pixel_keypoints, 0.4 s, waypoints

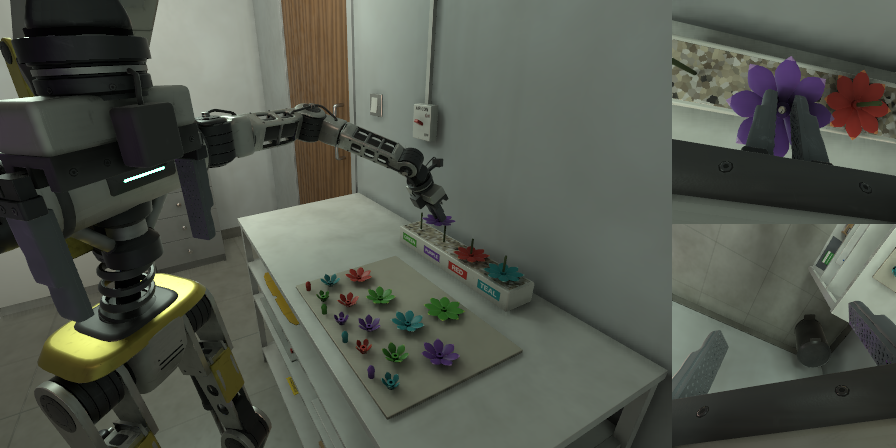R -146 25 282, 5 91 41, 38 -40 83, 110. L 302 -24 1061, 52 65 55, 43 35 -83, 14. Base. Camera 583, -5 -91 -41

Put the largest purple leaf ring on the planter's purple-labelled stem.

R265304500 L592444515611489518606484511 B500500500
